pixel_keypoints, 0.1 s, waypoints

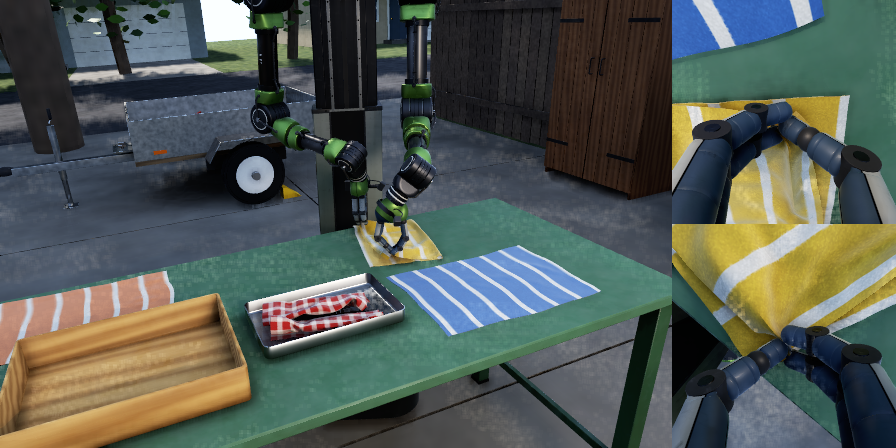R 86 -13 1645, 10 94 32, -24 33 -91, 0, tips 0 -6 143, 12 6 145, -12 6 145. L 159 70 1431, 6 92 38, -100 5 2, 0, tips 0 4 143, 12 -2 144, -12 -7 146. Base. Camera 673, -5 -92 -39

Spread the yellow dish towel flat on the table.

R520445500523496504522501499t500509496i500493497m500492497 L552483502549542501556541501t500493497i500504498m500507496 B500500500
